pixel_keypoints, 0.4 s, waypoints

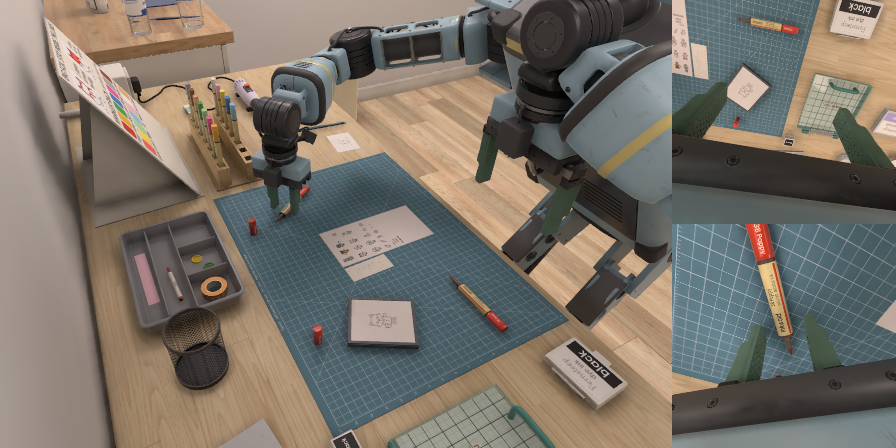R -111 -40 1005, -1 76 65, 90 29 -33, 40. L 230 -34 598, -1 76 65, 45 58 -68, 110. Base. Camera 652, 1 -76 -65

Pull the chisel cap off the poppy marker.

R444408508436472507460484507 L705331500 B500500500
